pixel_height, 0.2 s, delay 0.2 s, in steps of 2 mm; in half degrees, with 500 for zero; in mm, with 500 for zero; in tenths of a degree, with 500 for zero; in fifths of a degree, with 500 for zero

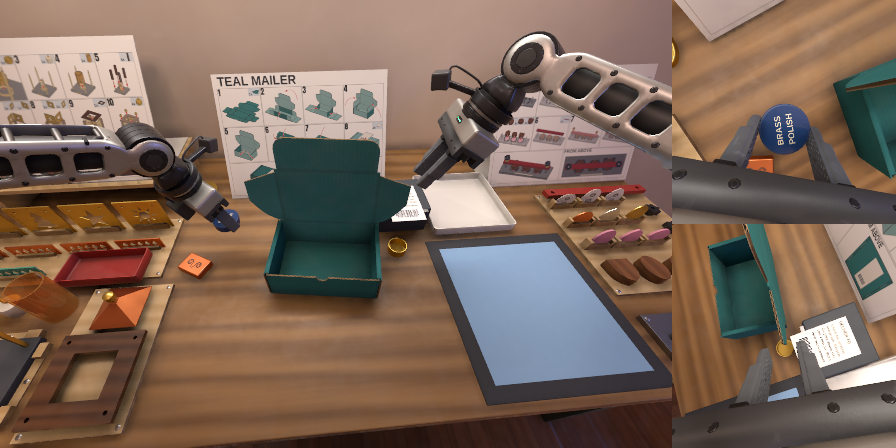R 158 310 399, -48 88 1, 6 2 100, 29. L -235 419 392, 18 95 25, 79 1 -61, 52. Base. Head 3 48. Camera 1336, 0 74 67, 100 0 0

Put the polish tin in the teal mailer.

R423174513 L220215466500496501477 B500500500 E501500
